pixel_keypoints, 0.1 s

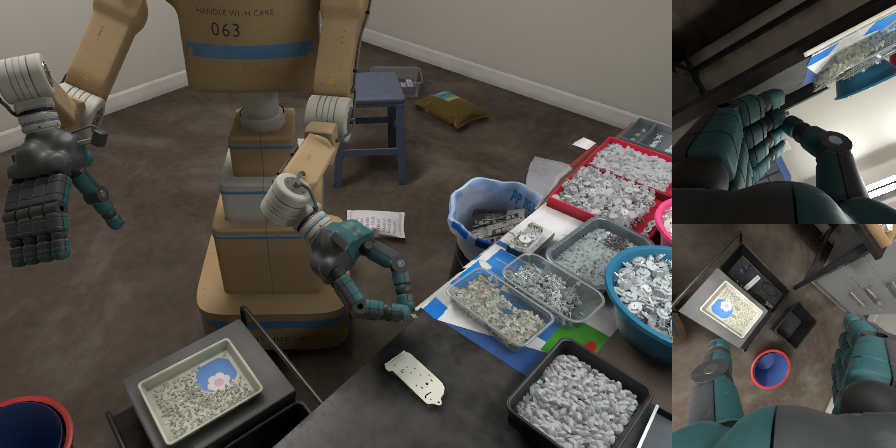R -450 14 923, 23 95 22, -25 27 -93, 156, tips 0 -96 181, 43 93 184, 14 93 184, -14 93 184, -43 93 184. L 105 136 884, 72 67 -16, 69 -70 18, 0, tips 0 10 178, 43 -9 182, 14 -9 182, -14 -9 182, -43 -9 182. Camera 1457, 0 -78 -63

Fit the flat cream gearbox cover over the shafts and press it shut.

R220411500t500500500i500500500m500500500r500500500l500500500 L510546491566612500558625498t500498499i500501500m500501500r500501500l500501500
